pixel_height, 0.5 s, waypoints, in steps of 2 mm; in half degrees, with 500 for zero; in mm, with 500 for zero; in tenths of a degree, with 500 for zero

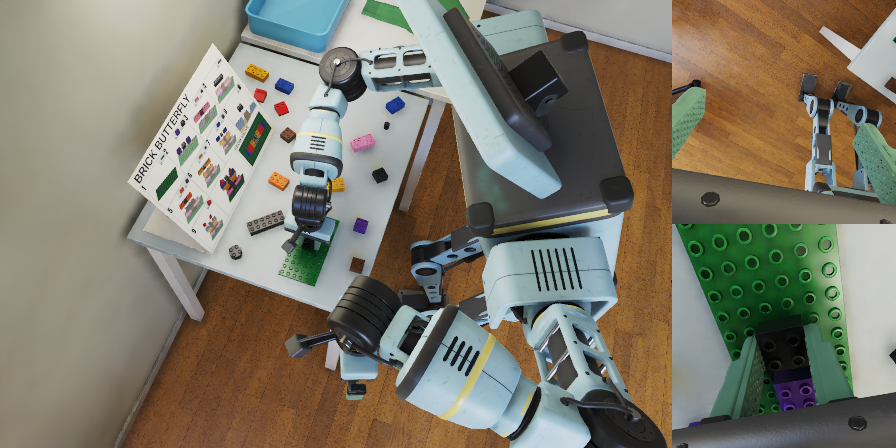R -2 1252 572, 1 100 0, -95 1 32, 30. L 68 847 199, 0 100 0, -3 0 100, 110. Base. Camera 2023, 5 89 45, 100 -5 0

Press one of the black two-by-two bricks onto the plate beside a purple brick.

R310243378500499501487 L350353588500500500500 B500500500
